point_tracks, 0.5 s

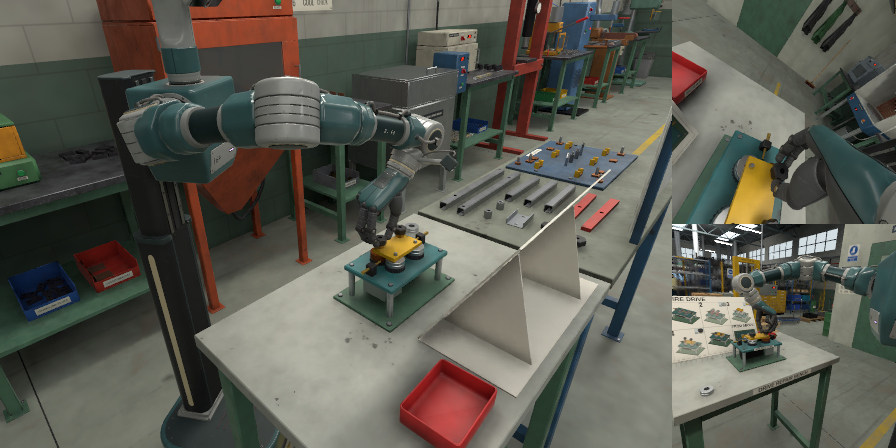R 93 27 854, 2 88 47, -84 27 -47, 23, tips 14 27 124, 24 65 125, 6 65 125, -10 43 56, -22 42 51. Base. Camera 566, -3 -89 -46
0: (381.6, 182.4, 0.798)
1: (387.6, 233.1, 0.864)
2: (371.2, 239.0, 0.844)
3: (0.014, 0.027, 0.124)
4: (0.024, 0.065, 0.125)
5: (0.006, 0.065, 0.125)
6: (-0.010, 0.043, 0.056)
7: (-0.022, 0.042, 0.051)
base: (0.000, 0.000, 0.000)

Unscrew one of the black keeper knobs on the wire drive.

0: (381.7, 182.5, 0.797)
1: (393.0, 238.5, 0.844)
2: (366.8, 234.1, 0.862)
3: (0.015, 0.021, 0.124)
4: (0.024, 0.072, 0.125)
5: (0.006, 0.073, 0.125)
6: (-0.010, 0.040, 0.061)
7: (-0.021, 0.039, 0.055)
